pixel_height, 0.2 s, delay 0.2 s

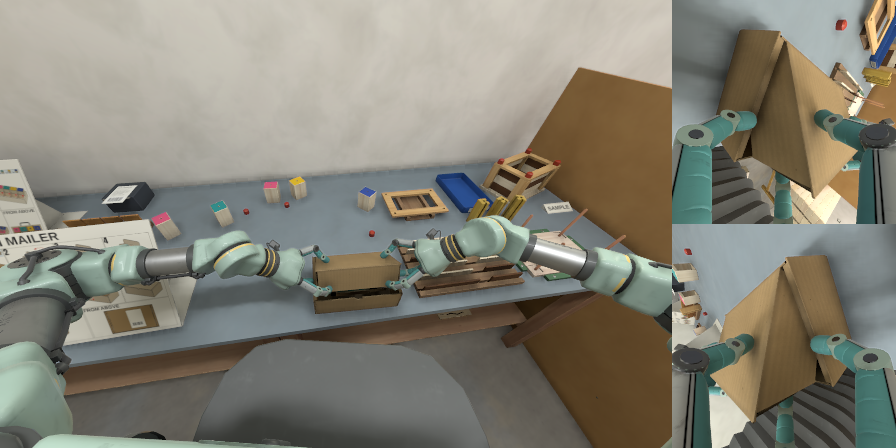R 153 515 343, -69 71 12, 41 53 -74, 69, tips 0 -43 147, 35 20 146, -38 24 147. L -42 515 323, 66 71 24, 27 -52 81, 69, tips 0 44 147, 35 -20 146, -37 -23 147. Base. Head 3 45. Camera 630, 0 70 71, 100 0 0

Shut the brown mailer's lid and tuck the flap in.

R387272100509502469511t500499500i514510502m500496500 L323278100503498533511t500500500i515491501m499503500 B500500500 E499500
